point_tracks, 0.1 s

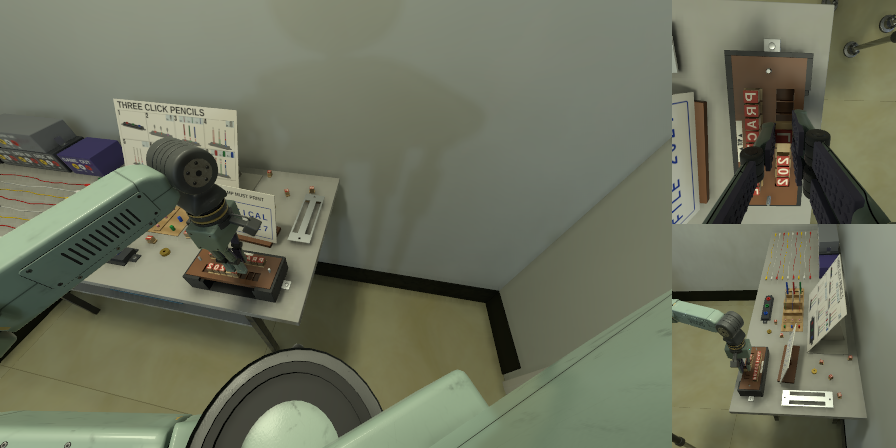R -217 83 528, 2 68 73, -16 73 -67, 15. Base. Camera 1344, 0 -66 -75
0: (215.9, 223.5, 0.440)
1: (240.2, 253.9, 0.539)
2: (233.4, 267.1, 0.516)
base: (0.000, 0.000, 0.000)

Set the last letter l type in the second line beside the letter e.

0: (216.3, 225.7, 0.443)
1: (239.0, 258.3, 0.538)
2: (234.9, 265.8, 0.524)
